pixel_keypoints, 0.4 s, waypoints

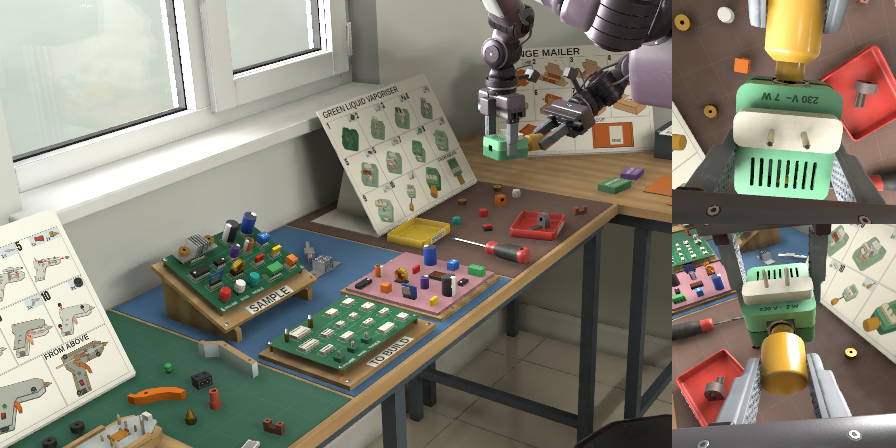R 452 -185 2040, -78 59 -20, -43 -29 85, 35. L 362 -170 1999, 6 93 35, 43 30 -85, 66. Base. Camera 1478, -6 -93 -36

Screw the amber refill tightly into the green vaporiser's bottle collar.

R738330499704379501692372497 L663302500674388502653376498 B500500500
